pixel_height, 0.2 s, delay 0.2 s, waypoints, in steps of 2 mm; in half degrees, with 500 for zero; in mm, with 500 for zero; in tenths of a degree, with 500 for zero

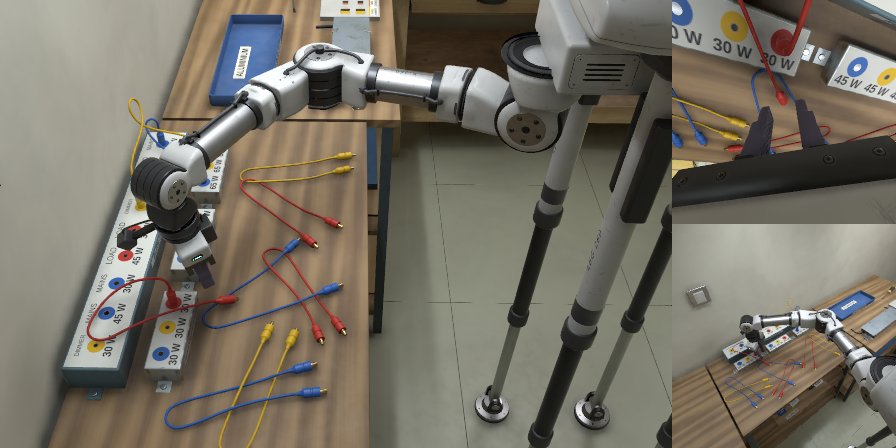R -231 887 819, 13 98 12, -48 -5 88, 28. Base. Camera 1804, -1 69 73, 100 1 0

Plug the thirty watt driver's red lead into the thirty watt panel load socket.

R208281448512495468500 B500500500
